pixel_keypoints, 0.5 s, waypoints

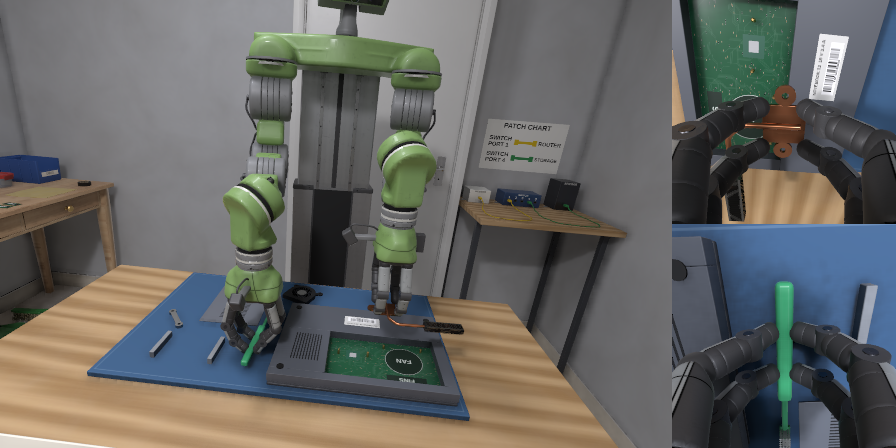R -146 208 611, -7 95 30, -99 -9 5, 6, tips 18 -10 146, 18 12 146, -18 11 146, -18 -11 145. L 92 141 614, -7 95 31, 0 -31 95, 19, tips 18 16 145, 18 -19 147, -18 -19 147, -18 19 146. Base. Camera 426, 7 -95 -31

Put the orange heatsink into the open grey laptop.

R418585503423676501413673501t500526485i500462474m500464477r500535478 L558522499549609488551620510t500471483i500544473m500543472r500457473
